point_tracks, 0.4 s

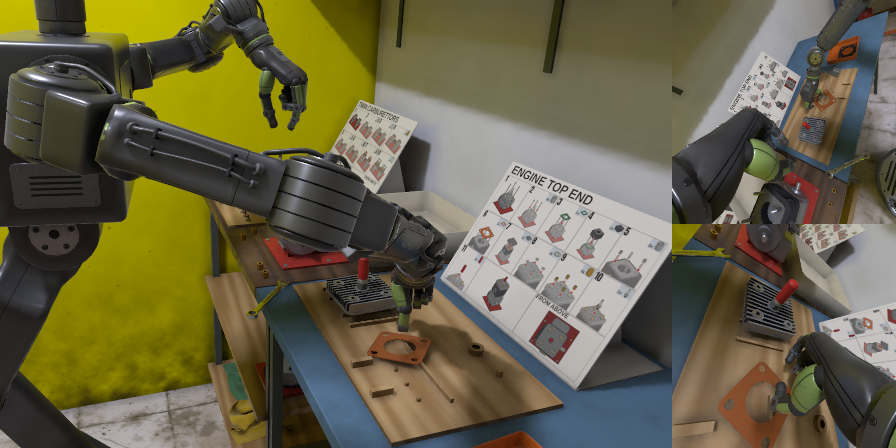R 116 174 1025, 0 94 35, 7 -35 93, 19, tips 17 23 106, 17 71 108, 6 43 74, -10 40 66, -21 39 60. L -100 -191 1081, -4 94 35, -94 -16 31, 10, tips 15 -29 124, 16 -65 125, 7 -44 74, -10 -41 66, -22 -39 60. Base. Camera 559, 4 -94 -35
0: (403.2, 259.3, 0.983)
1: (400.8, 326.7, 1.007)
2: (400.1, 315.7, 1.043)
3: (0.017, 0.023, 0.106)
4: (0.017, 0.071, 0.108)
5: (0.006, 0.043, 0.074)
6: (-0.010, 0.040, 0.066)
7: (-0.021, 0.039, 0.060)
10: (282.4, 54.8, 1.039)
11: (274.3, 120.4, 1.086)
12: (288.9, 122.1, 1.077)
13: (0.015, -0.029, 0.124)
14: (0.016, -0.065, 0.125)
15: (0.007, -0.044, 0.074)
16: (-0.010, -0.041, 0.066)
17: (-0.022, -0.039, 0.060)
base: (0.000, 0.000, 0.000)

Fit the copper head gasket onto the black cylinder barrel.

0: (400.1, 276.9, 0.989)
1: (397.9, 342.8, 1.016)
2: (397.3, 330.9, 1.051)
3: (0.017, 0.023, 0.107)
7: (-0.021, 0.039, 0.059)
10: (282.4, 54.8, 1.039)
11: (274.4, 120.4, 1.086)
12: (288.9, 122.1, 1.077)
14: (0.015, -0.065, 0.125)
15: (0.006, -0.043, 0.074)
17: (-0.021, -0.039, 0.060)
